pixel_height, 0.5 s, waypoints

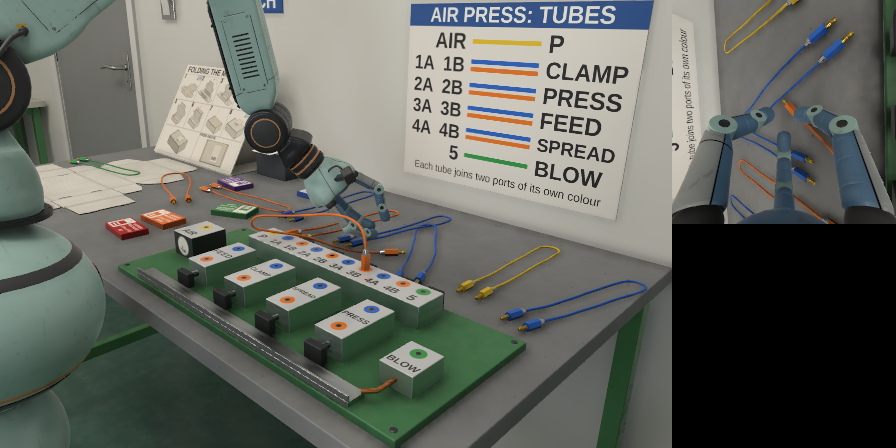R 68 352 983, 72 70 5, -70 72 -1, 27, tips 0 -21 147, 19 11 147, -19 11 147. Base. Camera 406, 0 34 94, 100 0 0

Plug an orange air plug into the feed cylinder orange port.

R373233034497498501501t500500500i500500500m500500500 B500500500
